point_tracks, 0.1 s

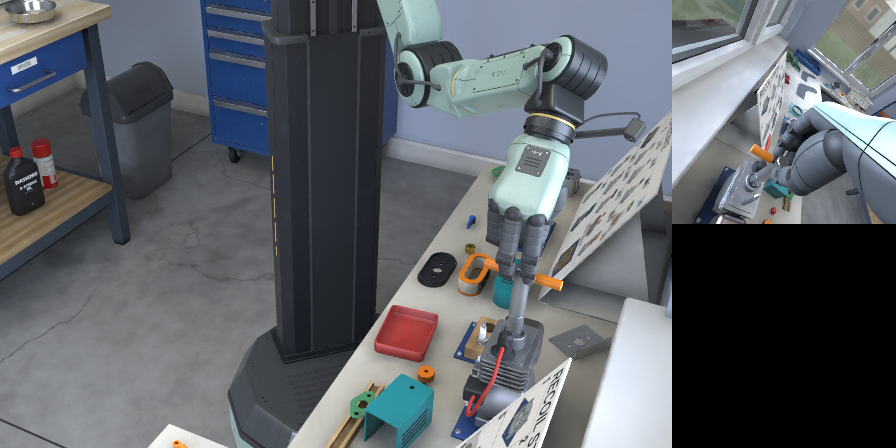R 249 54 1052, -2 86 51, -54 41 -73, 11, tips 19 42 148, 31 71 149, 7 72 150, -13 52 68. Camera 887, 0 -85 -53
0: (538.3, 182.9, 0.991)
1: (528.6, 258.7, 1.063)
2: (520.0, 269.3, 1.040)
3: (0.019, 0.042, 0.148)
4: (0.031, 0.071, 0.149)
5: (0.007, 0.072, 0.150)
6: (-0.013, 0.052, 0.068)

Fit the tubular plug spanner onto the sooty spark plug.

0: (537.9, 185.1, 0.993)
1: (526.9, 262.4, 1.061)
2: (521.3, 269.4, 1.046)
3: (0.021, 0.058, 0.143)
4: (0.029, 0.062, 0.146)
5: (0.008, 0.064, 0.146)
6: (-0.013, 0.051, 0.068)
